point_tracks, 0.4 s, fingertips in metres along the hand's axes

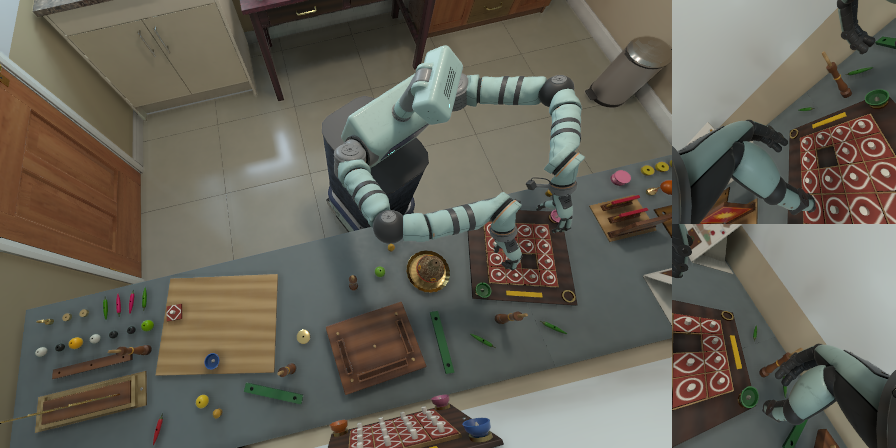R 496 98 949, 7 35 93, 49 81 -34, 29, tips 13 18 104, 20 60 105, 6 60 105. L 656 -16 981, 7 35 94, -46 -82 34, 67, tips 12 1 105, 20 -79 105, 6 -79 106. Base. Camera 1182, -7 -35 -94
0: (519.8, 244.0, 0.837)
1: (495.3, 248.8, 0.957)
2: (506.1, 262.5, 0.941)
3 thumb: (0.013, 0.018, 0.104)
4 index: (0.020, 0.060, 0.105)
5 middle: (0.006, 0.060, 0.105)
10: (571.6, 202.0, 0.868)
11: (537.5, 206.5, 0.995)
12: (556.8, 229.5, 0.966)
13 thumb: (0.012, 0.001, 0.105)
14 index: (0.020, -0.079, 0.105)
15 middle: (0.006, -0.079, 0.106)
base: (0.000, 0.000, 0.000)

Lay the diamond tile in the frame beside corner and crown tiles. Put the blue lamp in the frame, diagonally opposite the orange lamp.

0: (519.4, 244.5, 0.837)
1: (494.9, 249.1, 0.957)
2: (505.8, 262.9, 0.941)
4 index: (0.019, 0.059, 0.106)
5 middle: (0.006, 0.061, 0.105)
10: (571.2, 202.4, 0.868)
11: (537.3, 206.7, 0.995)
12: (556.5, 229.8, 0.966)
13 thumb: (0.013, 0.000, 0.105)
base: (-0.009, -0.102, -0.164)
